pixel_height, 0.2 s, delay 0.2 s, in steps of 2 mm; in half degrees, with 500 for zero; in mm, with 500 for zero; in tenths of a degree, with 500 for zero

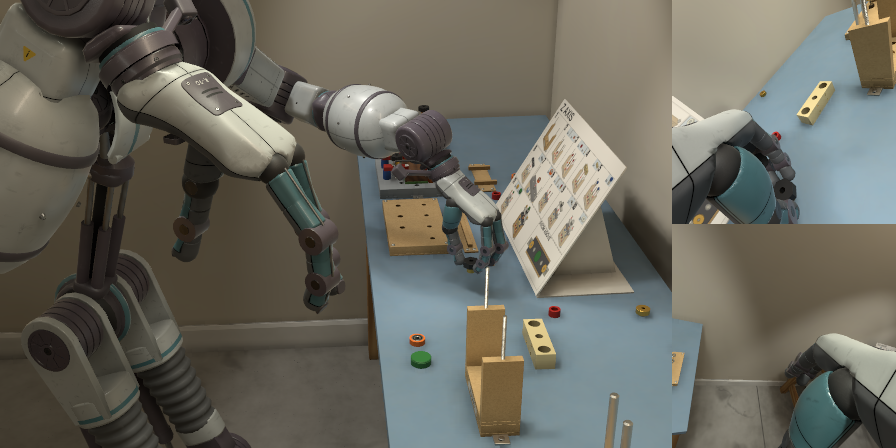R -81 345 672, 1 100 1, 85 -1 -53, 119, tips 21 -14 152, 30 130 154, 6 130 155. L 230 816 1569, -1 100 0, -85 -1 53, 24, tips 21 -36 153, 33 -79 155, 8 -81 154. Base. Camera 1696, -1 42 91, 100 3 0

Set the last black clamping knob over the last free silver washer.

R251259676500500500500t500500500i500500500m500500500 L455230446502455500485t501491498i499505499m500505498
